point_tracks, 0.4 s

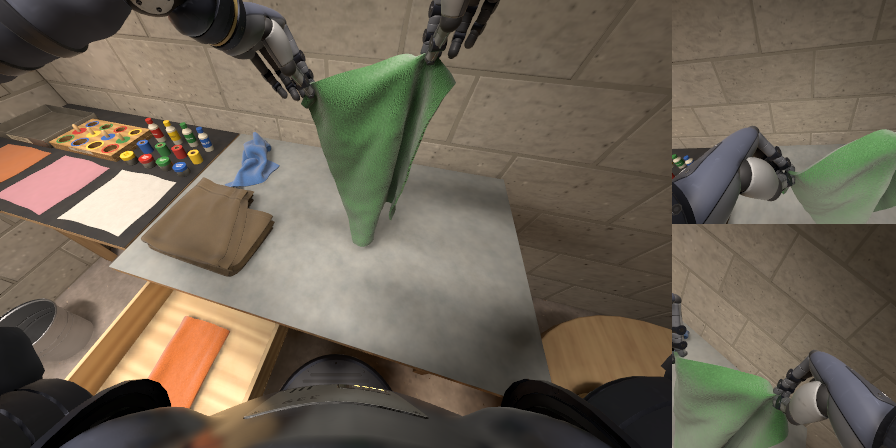R 130 -234 298, -3 34 94, 10 -94 34, 0, tips 16 39 124, 22 53 126, 8 49 126, -13 48 121, -28 49 110. L -46 -224 363, 53 40 75, 5 86 -50, 0, tips 15 -38 125, 21 -49 125, 3 -45 125, -12 -46 121, -27 -49 109. Base. Head 0 53. Camera 1367, 0 -61 -80
0: (495.7, -108.9, 0.186)
1: (432.8, 52.2, 0.295)
2: (432.1, 42.2, 0.302)
3: (0.016, 0.039, 0.124)
4: (0.022, 0.053, 0.126)
5: (0.008, 0.049, 0.126)
6: (-0.013, 0.048, 0.121)
7: (-0.028, 0.049, 0.110)
10: (245.8, -0.5, 0.274)
11: (306.7, 88.1, 0.358)
12: (306.9, 81.3, 0.368)
13: (0.015, -0.038, 0.125)
14: (0.021, -0.049, 0.125)
15: (0.003, -0.045, 0.125)
16: (-0.012, -0.046, 0.121)
17: (-0.027, -0.049, 0.109)
base: (0.000, 0.000, 0.000)
head: (0.000, 0.919)

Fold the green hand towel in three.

0: (501.3, -79.6, 0.201)
1: (434.4, 63.9, 0.309)
2: (432.1, 54.2, 0.316)
3: (0.019, 0.072, 0.107)
4: (0.019, 0.031, 0.116)
5: (0.005, 0.039, 0.120)
10: (229.0, -47.8, 0.232)
11: (288.5, 71.5, 0.329)
12: (289.9, 63.5, 0.338)
13: (0.020, -0.072, 0.107)
14: (0.019, -0.030, 0.116)
15: (0.005, -0.038, 0.120)
17: (-0.028, -0.050, 0.110)
head: (-0.001, 0.919)
